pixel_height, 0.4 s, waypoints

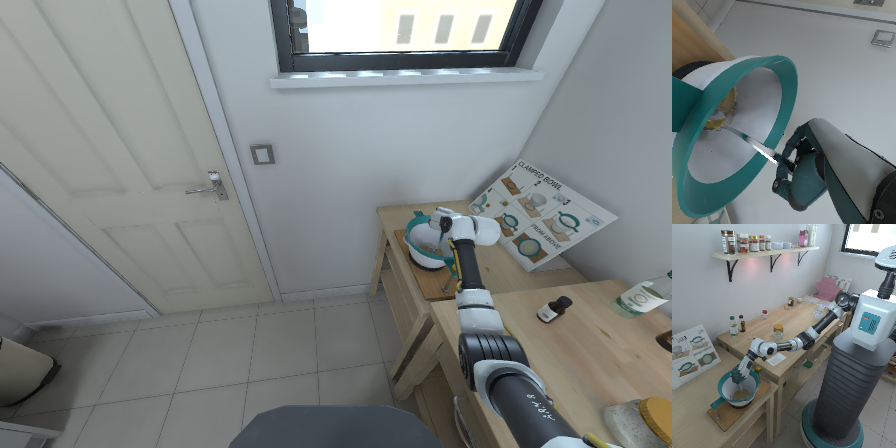R 393 534 612, 53 47 70, -84 21 50, 4, tips 17 33 107, 18 59 108, 7 44 65, -10 42 57, -22 41 52. Base. Head 0 41. Camera 719, 0 66 75, 100 0 0

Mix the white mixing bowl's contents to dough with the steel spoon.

R430219185500500502496t499503497i501494497m500500500r500499500l500500500 B500500500
